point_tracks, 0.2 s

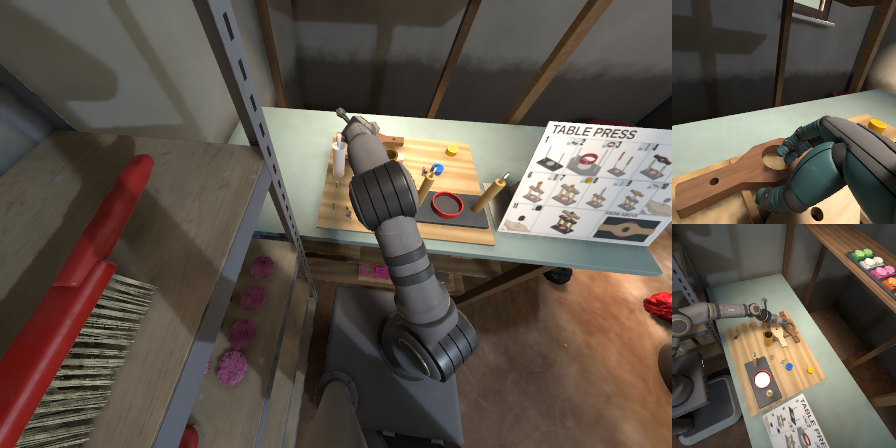R 90 -307 781, -27 -6 96, 87 -45 21, 40, tips 13 13 105, 17 65 106, 3 66 106. Base. Camera 1393, 0 -51 -86
0: (376.2, 121.8, 0.666)
1: (353.5, 137.9, 0.775)
2: (368.0, 131.5, 0.788)
3: (0.013, 0.013, 0.105)
4: (0.017, 0.065, 0.106)
5: (0.003, 0.066, 0.106)
base: (0.000, 0.000, 0.000)

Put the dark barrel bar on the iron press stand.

0: (376.7, 124.5, 0.691)
1: (354.6, 139.5, 0.800)
2: (368.6, 133.2, 0.813)
5: (0.003, 0.067, 0.106)
